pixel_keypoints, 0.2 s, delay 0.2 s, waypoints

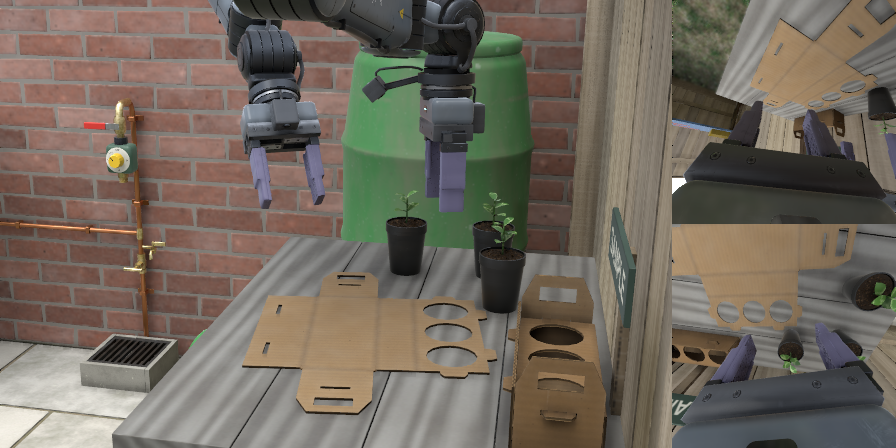R 135 -37 1133, 0 98 22, -8 -22 97, 84. L -56 -38 1152, 18 91 -37, 96 -8 27, 58. Base. Camera 439, 0 -96 -28

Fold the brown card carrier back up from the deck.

R610354494613505512603489478 L441333500484451501425457500 B500500500
